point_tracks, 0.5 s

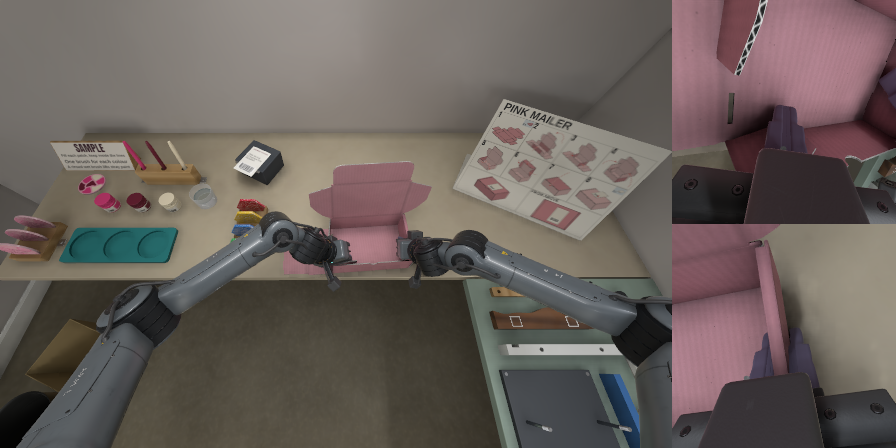R 212 54 792, -4 -11 99, 100 -6 4, 13. L 35 106 761, 48 27 83, 87 -29 -41, 0. Base. Head 0 62. Camera 751, 0 -47 -88
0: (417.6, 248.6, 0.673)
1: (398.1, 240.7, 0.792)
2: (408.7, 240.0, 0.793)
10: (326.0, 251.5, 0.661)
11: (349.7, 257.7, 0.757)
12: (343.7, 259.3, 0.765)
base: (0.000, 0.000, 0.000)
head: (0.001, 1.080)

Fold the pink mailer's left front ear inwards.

0: (426.9, 247.6, 0.672)
1: (402.0, 239.5, 0.787)
2: (409.2, 239.7, 0.792)
10: (307.5, 249.5, 0.664)
11: (332.8, 253.6, 0.763)
12: (327.1, 255.1, 0.771)
